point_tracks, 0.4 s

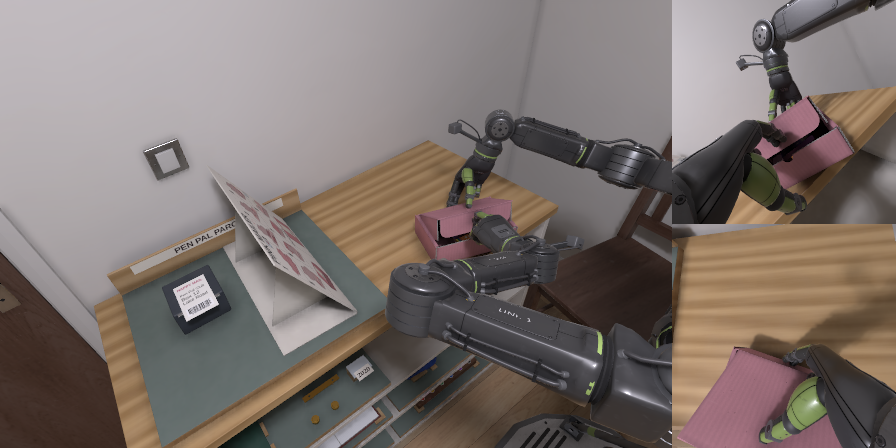R 329 -48 1057, -22 97 -6, -9 4 100, 96, tips 15 -10 123, 24 103 125, 7 105 125, -10 40 66, -21 39 59. L 366 43 958, 4 35 94, 29 89 -35, 82, tips 15 2 124, 24 -95 125, 6 -95 125, -10 -40 66, -21 -39 60. Base. Camera 785, -12 -75 -66
0: (468.0, 161.3, 1.064)
1: (468.2, 202.9, 0.999)
2: (450.6, 206.6, 1.115)
3: (0.015, -0.010, 0.123)
4: (0.024, 0.103, 0.125)
5: (0.007, 0.105, 0.125)
6: (-0.010, 0.040, 0.066)
7: (-0.021, 0.039, 0.059)
10: (505.1, 223.3, 0.846)
11: (496.3, 260.5, 0.940)
12: (478.4, 221.9, 0.976)
13: (0.015, 0.002, 0.124)
14: (0.024, -0.095, 0.125)
15: (0.006, -0.095, 0.125)
16: (-0.010, -0.040, 0.066)
17: (-0.021, -0.039, 0.060)
base: (0.000, 0.000, 0.000)

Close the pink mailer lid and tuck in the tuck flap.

0: (470.2, 164.1, 1.057)
1: (468.4, 207.8, 1.005)
2: (452.2, 208.4, 1.109)
3: (0.015, -0.009, 0.124)
4: (0.024, 0.104, 0.126)
5: (0.006, 0.096, 0.127)
6: (-0.010, 0.040, 0.065)
10: (504.7, 228.3, 0.852)
11: (496.4, 265.4, 0.945)
12: (478.1, 226.0, 0.982)
14: (0.024, -0.100, 0.125)
15: (0.006, -0.096, 0.125)
17: (-0.021, -0.039, 0.059)
base: (0.000, 0.000, 0.001)
